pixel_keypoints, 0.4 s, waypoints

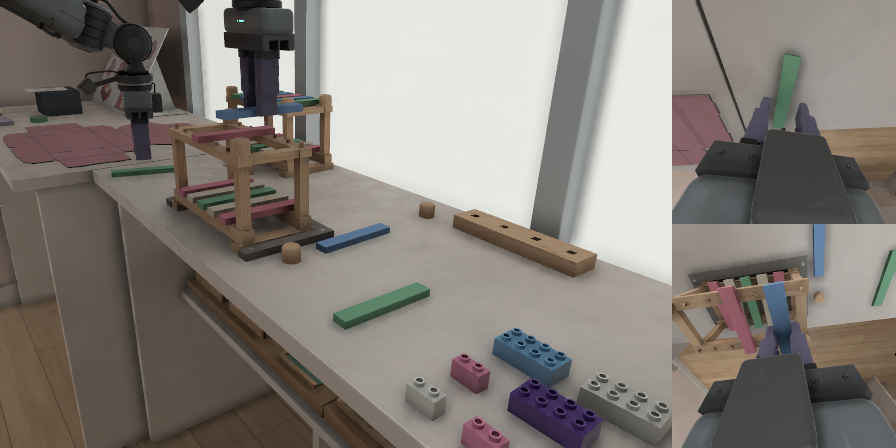R -103 -162 721, -2 93 36, 65 29 -70, 21. L -393 -148 1071, -2 93 36, 39 34 -85, 38. Base. Camera 308, 2 -93 -36

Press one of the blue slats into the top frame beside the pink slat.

R407214556407344543413347564 L300300500308395500306385500 B500500500
